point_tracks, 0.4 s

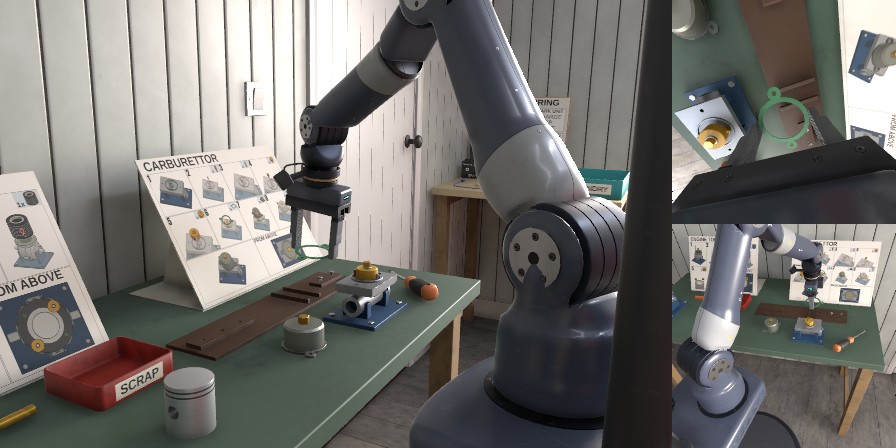R -40 42 1114, -8 95 32, -86 -23 45, 69. Base. Camera 382, 0 -98 -21
0: (318.5, 182.6, 1.076)
1: (334.4, 251.6, 1.094)
2: (293.4, 239.8, 1.134)
base: (0.000, 0.000, 0.000)

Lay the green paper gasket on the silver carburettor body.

0: (357.7, 176.3, 1.038)
1: (377.4, 247.4, 1.048)
2: (333.9, 239.4, 1.089)
